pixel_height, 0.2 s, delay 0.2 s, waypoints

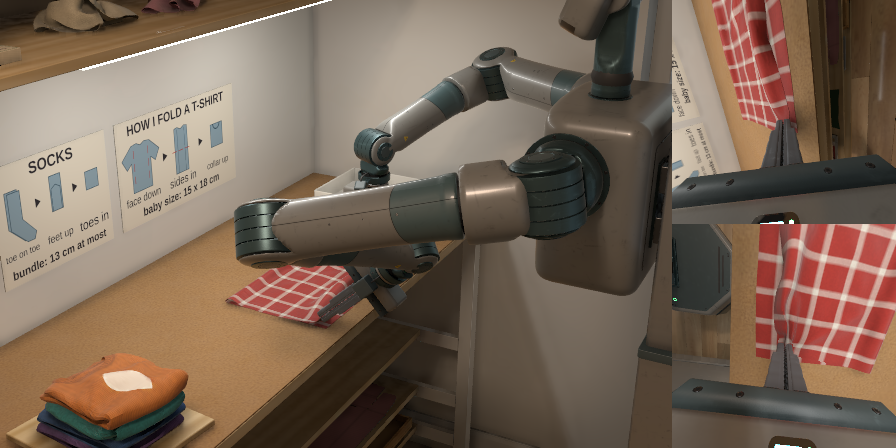R 76 873 1963, -1 100 0, -87 -1 50, 2. L -23 866 1684, -63 68 37, 59 73 -34, 1. Base. Camera 892, 0 37 93, 100 1 0

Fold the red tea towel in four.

R374259016500500500523 L326312026499500499499 B500500500
